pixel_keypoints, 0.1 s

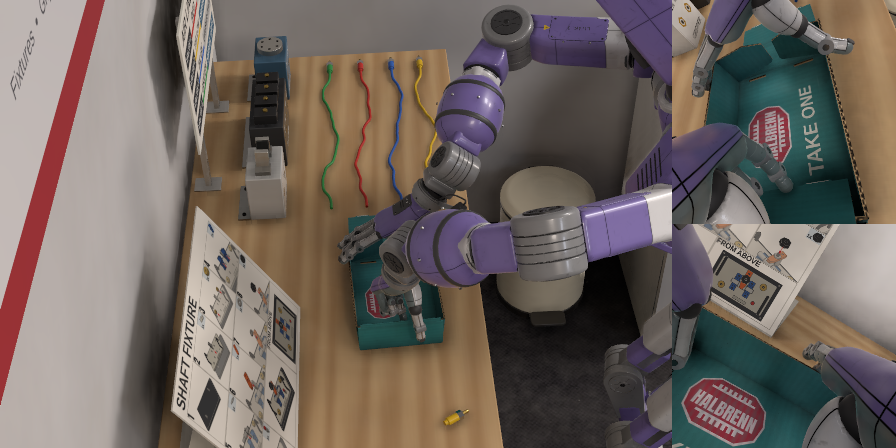R 110 71 2043, 4 80 60, -100 6 -1, 96, tips 17 -37 105, 27 143 97, 4 145 109, -17 145 97. L 124 173 1923, 22 88 42, 42 30 -85, 42, tips 15 -5 123, 24 -83 125, 5 -40 64, -10 -38 59. Base. Camera 1498, -6 -73 -68

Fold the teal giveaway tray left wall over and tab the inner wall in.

R560486506589564507526565505t498501500i500500500m500498502r500500500 L555566500577666501561647499t499500500i499505500m500500500r500500500 B500500500
